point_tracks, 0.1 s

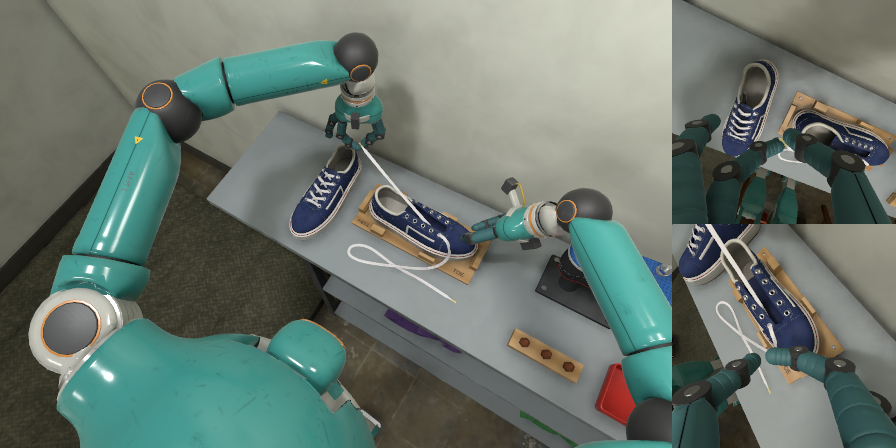R 290 16 811, -32 14 94, 88 -31 35, 30, tips 0 -32 145, 12 -8 133, -12 38 146. L 53 -175 848, 10 37 92, 98 15 -16, 30, tips 0 8 144, 12 -72 147, -12 -6 145. Base. Camera 1693, -10 -42 -90
0: (523.4, 222.6, 0.699)
1: (468.7, 235.1, 0.802)
2: (487.4, 227.2, 0.820)
3: (0.000, -0.032, 0.145)
4: (0.012, -0.008, 0.133)
5: (-0.012, 0.038, 0.146)
10: (357.7, 103.5, 0.737)
11: (371.7, 141.6, 0.844)
12: (348.6, 138.9, 0.852)
13: (0.000, 0.008, 0.144)
14: (0.012, -0.072, 0.147)
15: (-0.012, -0.006, 0.145)
base: (0.000, 0.000, 0.000)

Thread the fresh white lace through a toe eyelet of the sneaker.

0: (523.4, 222.6, 0.699)
1: (468.8, 235.1, 0.802)
2: (487.4, 227.2, 0.820)
4: (0.012, -0.007, 0.133)
5: (-0.012, 0.038, 0.147)
10: (351.8, 83.7, 0.716)
11: (363.5, 124.9, 0.826)
12: (340.2, 121.6, 0.831)
13: (0.000, 0.007, 0.144)
14: (0.012, -0.072, 0.146)
15: (-0.012, -0.005, 0.145)
